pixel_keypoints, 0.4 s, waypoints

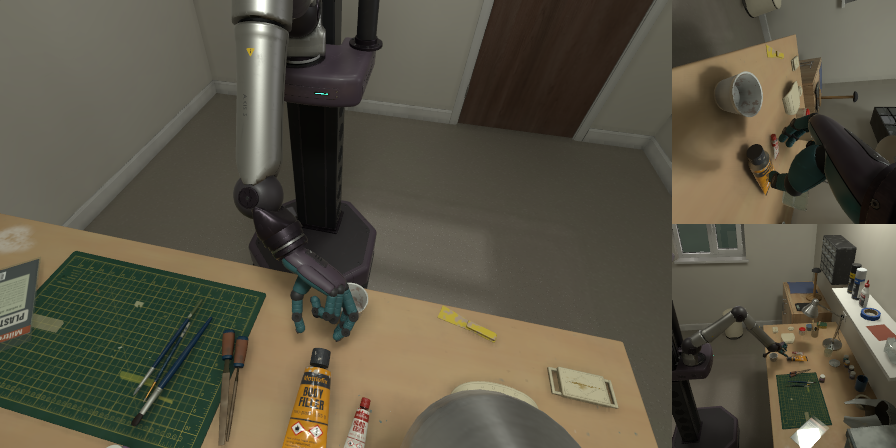R -27 170 578, -10 99 13, 99 11 -8, 47, tips 15 16 124, 23 78 125, 6 78 125, -10 40 66, -21 39 60. Camera 632, 1 -68 -73

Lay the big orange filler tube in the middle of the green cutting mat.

R491577536465674536503683534t500500500m500500500l500500500
